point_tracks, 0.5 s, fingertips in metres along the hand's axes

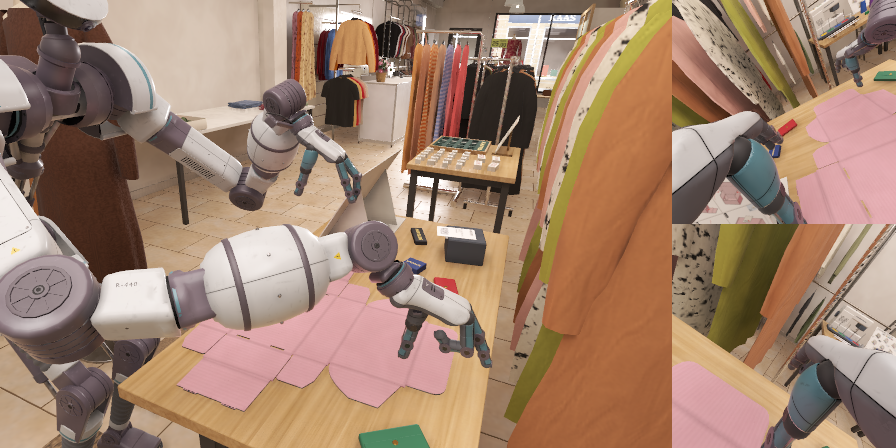R 193 233 748, 13 91 39, 94 1 -33, 85, tips 21 -14 152, 21 129 153, 8 55 93. L -27 -80 1080, -4 92 38, -97 -12 20, 119, tips 21 14 152, 30 -130 154, 6 -130 154. Base. Camera 581, 4 -92 -38
0: (441.3, 296.9, 0.702)
1: (413.5, 350.6, 0.765)
2: (474.4, 357.1, 0.731)
3 thumb: (0.021, -0.014, 0.152)
4 index: (0.021, 0.129, 0.153)
5 middle: (0.008, 0.055, 0.093)
10: (325.6, 145.6, 1.034)
11: (298.6, 189.1, 1.094)
12: (350.8, 194.9, 1.066)
13 thumb: (0.021, 0.014, 0.152)
14 index: (0.030, -0.130, 0.154)
15 middle: (0.006, -0.130, 0.154)
base: (0.000, 0.000, 0.000)

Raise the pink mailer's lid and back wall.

0: (444.5, 282.8, 0.727)
1: (409.3, 323.1, 0.811)
2: (463.2, 344.8, 0.764)
5 middle: (0.009, 0.054, 0.093)
10: (325.6, 145.6, 1.034)
11: (298.5, 189.1, 1.094)
12: (350.7, 194.9, 1.065)
13 thumb: (0.021, 0.013, 0.152)
base: (0.000, 0.000, 0.001)
